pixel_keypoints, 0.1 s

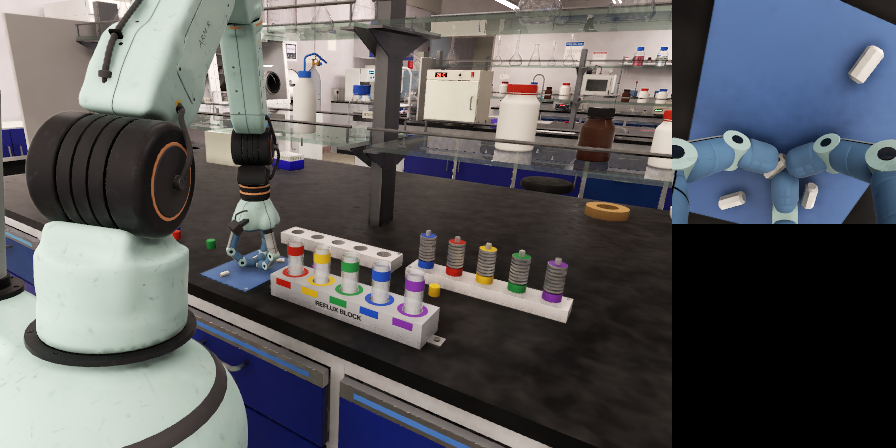R -163 89 947, -2 95 31, -71 -23 66, 7, tips 0 -13 132, 8 5 131, -9 6 131. Base. Camera 1205, 2 -95 -31

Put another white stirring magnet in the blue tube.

R419479500424564502419559497t500502498i499498500m501498499
